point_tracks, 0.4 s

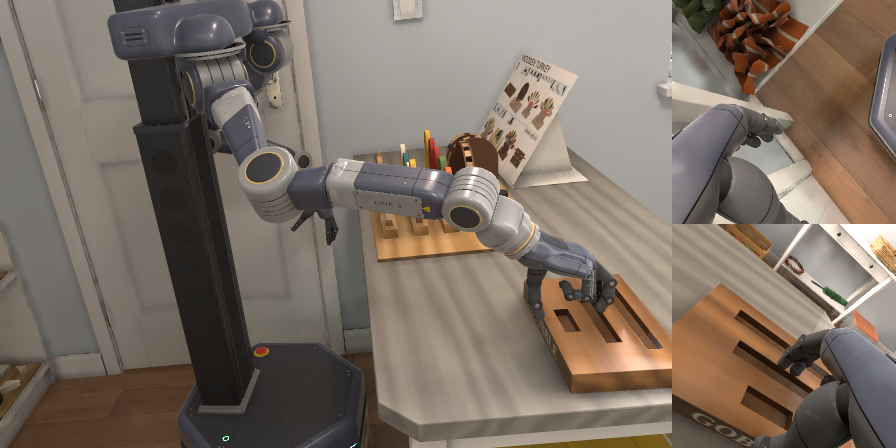R 343 121 874, 24 89 39, 97 -21 -13, 69, tips 15 6 125, 24 89 125, 6 90 125, -10 40 66, -22 39 59. L -74 33 1834, -32 84 43, -94 -35 -2, 96, tips 15 12 123, 21 -106 124, 4 -106 125, -13 -107 122, -28 -104 102. Base. Camera 1310, -11 -91 -40
0: (558.8, 233.4, 0.828)
1: (536.2, 310.7, 0.880)
2: (597.6, 299.3, 0.868)
3: (0.015, 0.006, 0.125)
4: (0.024, 0.089, 0.125)
5: (0.006, 0.090, 0.125)
6: (-0.010, 0.040, 0.066)
7: (-0.022, 0.039, 0.059)
10: (323.1, 200.3, 1.783)
11: (293.6, 227.1, 1.833)
12: (328.6, 240.0, 1.835)
13: (0.015, 0.012, 0.123)
14: (0.021, -0.106, 0.124)
15: (0.004, -0.106, 0.125)
16: (-0.013, -0.107, 0.122)
17: (-0.028, -0.104, 0.102)
base: (0.000, 0.000, 0.000)

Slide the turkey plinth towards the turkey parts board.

0: (559.3, 235.6, 0.828)
1: (535.3, 312.9, 0.881)
2: (599.6, 301.1, 0.868)
3: (0.015, 0.002, 0.124)
4: (0.024, 0.090, 0.125)
5: (0.007, 0.091, 0.125)
7: (-0.022, 0.039, 0.060)
